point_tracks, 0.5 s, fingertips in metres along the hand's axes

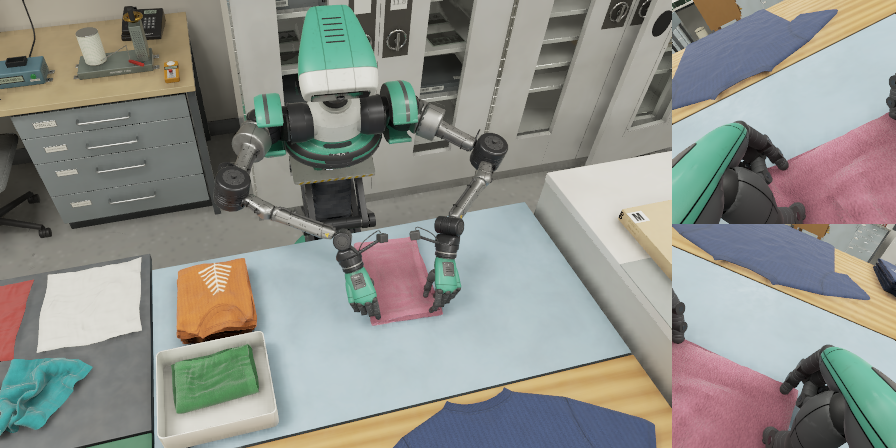R 110 233 1526, 31 65 70, 18 68 -71, 24, tips 15 20 124, 15 74 126, 7 44 74, -10 41 66, -21 39 59. L 262 217 1545, -27 73 63, -19 -68 71, 24, tips 15 -20 124, 15 -74 126, 6 -44 75, -10 -40 66, -21 -39 59. Base. Camera 2077, -1 -70 -71
0: (362.9, 282.4, 1.442)
1: (372.9, 300.8, 1.541)
2: (376.5, 313.4, 1.510)
3 thumb: (0.015, 0.020, 0.124)
4 index: (0.015, 0.074, 0.126)
5 middle: (0.007, 0.044, 0.074)
6 ring: (-0.010, 0.041, 0.066)
7 little: (-0.021, 0.039, 0.059)
10: (445.3, 271.5, 1.469)
11: (425.9, 294.4, 1.560)
12: (430.7, 306.5, 1.529)
13 thumb: (0.015, -0.020, 0.124)
14 index: (0.015, -0.074, 0.126)
15 middle: (0.006, -0.044, 0.075)
16 ring: (-0.010, -0.040, 0.066)
17 little: (-0.021, -0.039, 0.059)
base: (0.000, 0.000, 0.000)

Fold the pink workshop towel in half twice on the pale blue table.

0: (363.8, 284.0, 1.447)
1: (373.6, 302.3, 1.547)
2: (377.2, 314.8, 1.515)
4 index: (0.015, 0.073, 0.126)
6 ring: (-0.010, 0.040, 0.066)
7 little: (-0.022, 0.039, 0.059)
10: (444.3, 272.9, 1.473)
11: (425.0, 295.6, 1.564)
12: (429.8, 307.7, 1.533)
14 index: (0.015, -0.073, 0.126)
15 middle: (0.006, -0.043, 0.075)
17 little: (-0.021, -0.040, 0.059)
